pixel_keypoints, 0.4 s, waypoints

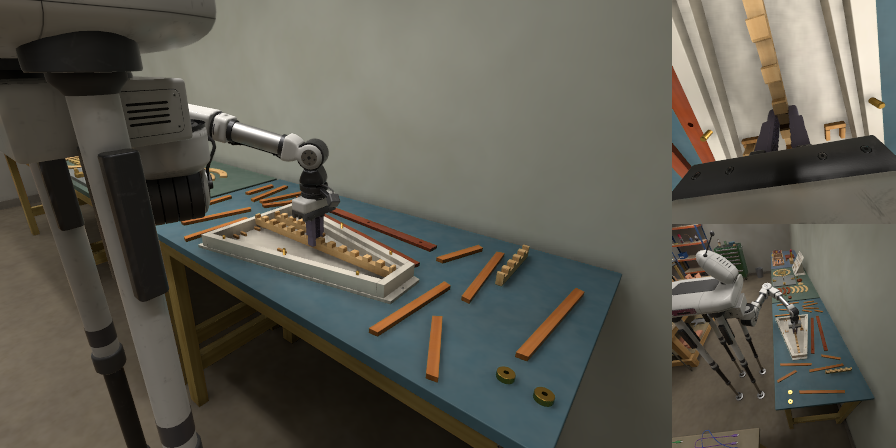R -53 40 994, 1 92 40, -66 30 -69, 15. Base. Camera 468, -1 -92 -39

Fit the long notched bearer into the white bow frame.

R477462505481525499476530509 B500500500
